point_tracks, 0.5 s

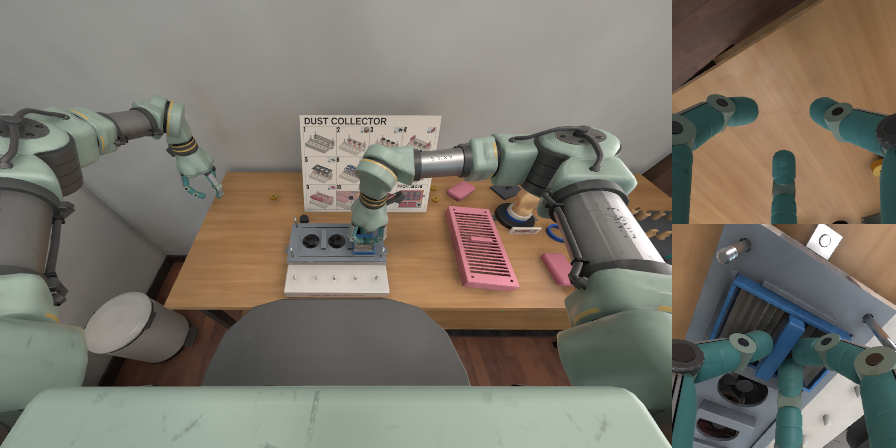R 77 36 619, -3 60 80, -1 80 -60, 13, tips 0 -17 144, 9 10 143, -8 10 143. L -396 -105 712, 0 61 79, 0 -79 61, 42, tips 0 29 147, 25 -14 147, -25 -15 147. Base. Head 0 52. Camera 591, 0 -61 -79
0: (369.4, 207.7, 0.523)
1: (362.4, 231.2, 0.629)
2: (363.2, 241.2, 0.609)
3: (0.000, -0.017, 0.144)
4: (0.009, 0.010, 0.143)
5: (-0.008, 0.010, 0.143)
10: (191.5, 158.2, 0.617)
11: (213.6, 183.4, 0.731)
12: (207.0, 197.0, 0.693)
13: (0.000, 0.029, 0.147)
14: (0.025, -0.014, 0.147)
15: (-0.025, -0.015, 0.147)
base: (0.000, 0.000, 0.000)
head: (-0.001, 0.905)

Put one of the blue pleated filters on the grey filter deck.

0: (370.4, 204.6, 0.513)
1: (362.8, 225.2, 0.626)
2: (364.4, 243.5, 0.590)
3: (0.000, -0.034, 0.148)
4: (0.025, 0.014, 0.147)
5: (-0.023, 0.014, 0.147)
10: (190.0, 155.7, 0.611)
11: (211.9, 181.6, 0.724)
12: (206.6, 195.1, 0.687)
15: (-0.025, -0.014, 0.146)
